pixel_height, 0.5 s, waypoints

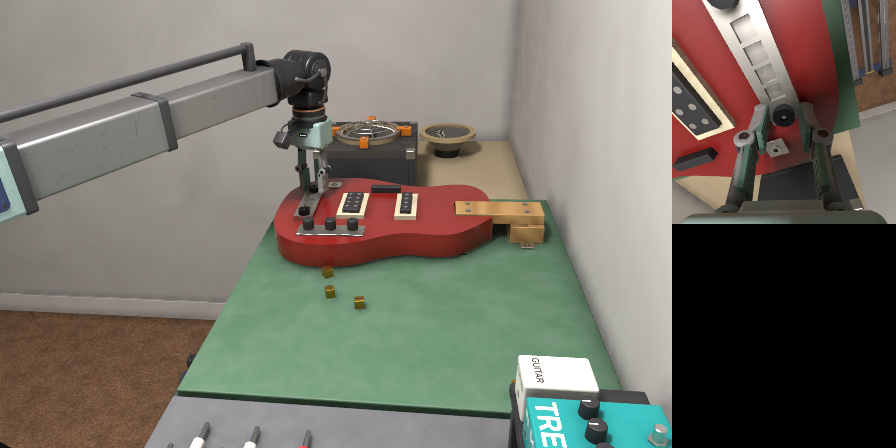R -68 449 1114, 0 100 0, -88 0 48, 30. Base. Camera 526, -2 44 90, 100 5 0

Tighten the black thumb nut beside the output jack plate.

R313183077500401500500
